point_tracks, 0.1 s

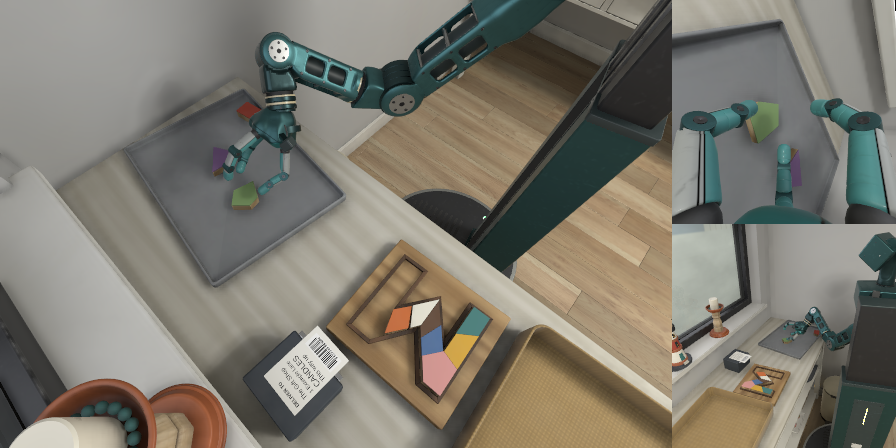R -189 -100 731, -57 78 27, -82 -55 -15, 71, tips 0 -44 152, 38 22 153, -38 22 152. Base. Camera 677, 0 -47 -88
0: (274.6, 126.2, 0.698)
1: (263.0, 187.5, 0.738)
2: (225.5, 162.6, 0.724)
3: (0.000, -0.044, 0.152)
4: (0.038, 0.022, 0.153)
5: (-0.038, 0.022, 0.152)
base: (0.000, 0.000, 0.000)

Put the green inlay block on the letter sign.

0: (273.9, 131.6, 0.706)
1: (261.7, 192.0, 0.745)
2: (224.7, 166.9, 0.731)
